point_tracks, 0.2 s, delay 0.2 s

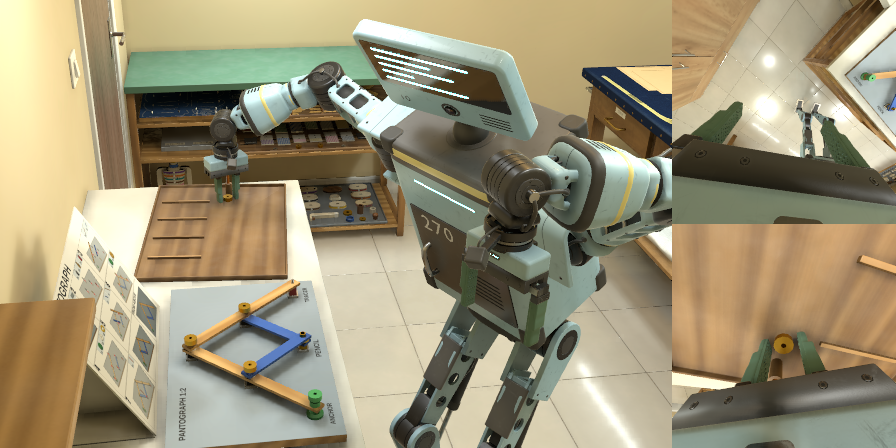R -299 -77 2345, -2 88 48, -86 23 -46, 37. L 229 130 1198, -2 88 47, -61 -38 70, 110. Base. Camera 1067, 1 -88 -47
0: (224.8, 155.1, 2.288)
1: (236.1, 192.8, 2.358)
2: (217.2, 197.2, 2.332)
10: (507.3, 240.9, 1.141)
11: (464.9, 294.6, 1.243)
12: (533.3, 337.0, 1.153)
base: (0.000, 0.000, 0.000)

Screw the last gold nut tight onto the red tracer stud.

0: (224.9, 155.4, 2.288)
1: (232.8, 193.9, 2.354)
2: (220.6, 196.8, 2.337)
